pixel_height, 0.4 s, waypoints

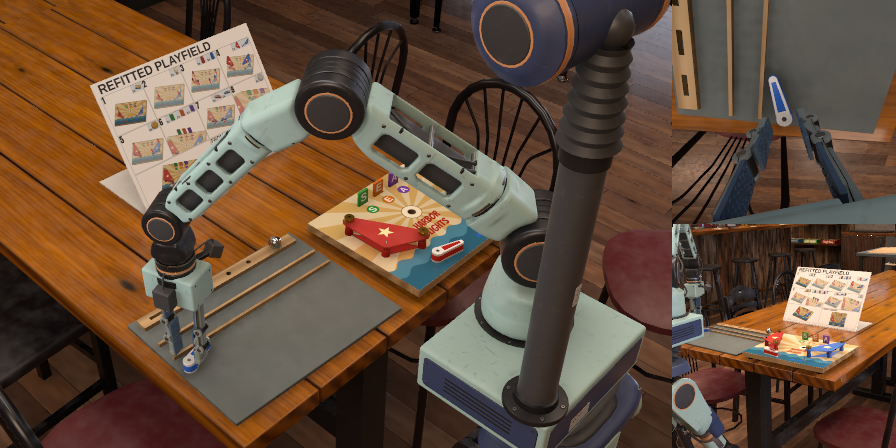R -252 1092 1070, 0 100 1, 91 0 -42, 36. Base. Camera 1154, 0 61 79, 100 0 0

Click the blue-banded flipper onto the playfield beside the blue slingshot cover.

R188353044500500500500 B500500500
